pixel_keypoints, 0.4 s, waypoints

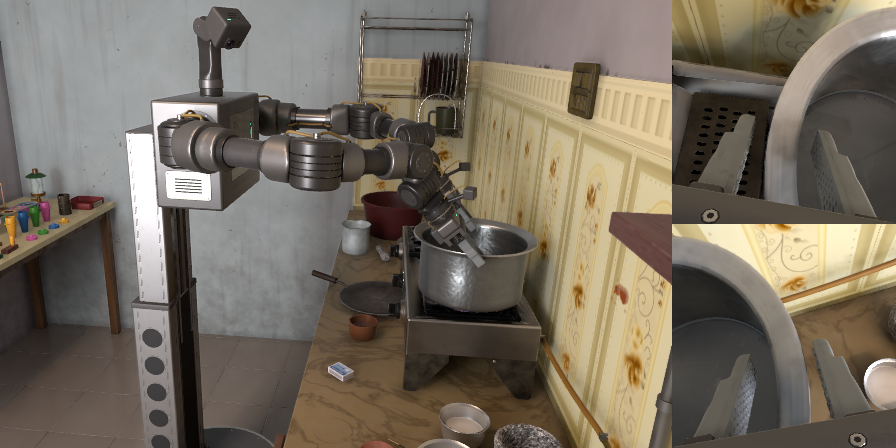R 322 74 1278, 66 74 11, -17 29 -94, 44. L 367 -1 1536, 65 76 9, -18 27 -94, 44. Base. Camera 1611, 2 -95 -30

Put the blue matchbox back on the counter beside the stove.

R570422489 L574392491602447491602439491 B500500500
